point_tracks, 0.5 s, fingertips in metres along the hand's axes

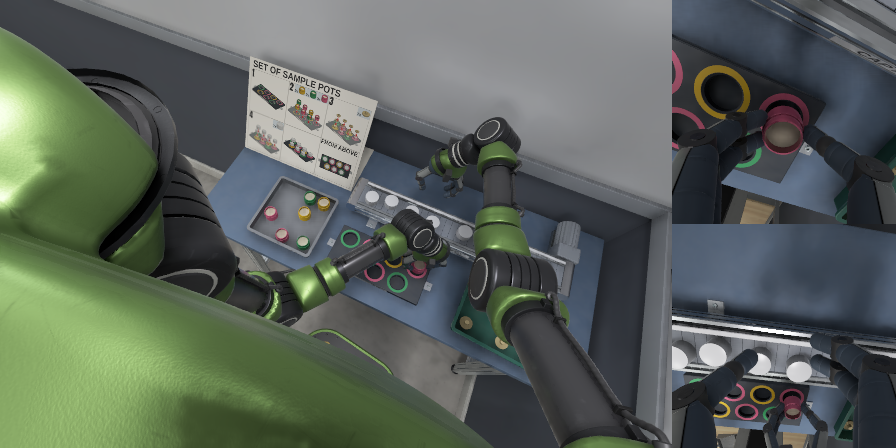R 281 -101 904, 0 43 90, 97 20 -10, 50, tips 0 -34 145, 12 33 147, -12 33 147. L 239 116 912, 0 42 91, 99 13 -6, 32, tips 0 25 145, 12 -24 147, -12 -24 146. Base. Camera 928, 0 -42 -91
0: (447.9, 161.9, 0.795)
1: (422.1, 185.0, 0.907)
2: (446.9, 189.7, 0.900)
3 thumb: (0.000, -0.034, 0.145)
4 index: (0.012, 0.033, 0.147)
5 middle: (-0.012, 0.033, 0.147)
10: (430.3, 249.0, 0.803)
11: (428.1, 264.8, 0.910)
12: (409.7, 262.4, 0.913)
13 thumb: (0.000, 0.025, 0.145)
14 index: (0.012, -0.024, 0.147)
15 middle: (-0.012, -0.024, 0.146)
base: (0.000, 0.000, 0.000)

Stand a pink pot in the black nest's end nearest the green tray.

0: (447.9, 161.9, 0.795)
1: (422.0, 185.0, 0.907)
2: (447.0, 189.7, 0.901)
3 thumb: (0.000, -0.035, 0.146)
10: (428.0, 251.7, 0.821)
11: (423.6, 266.6, 0.929)
12: (410.7, 264.9, 0.931)
13 thumb: (0.000, 0.013, 0.141)
14 index: (0.012, -0.013, 0.144)
15 middle: (-0.012, -0.012, 0.143)
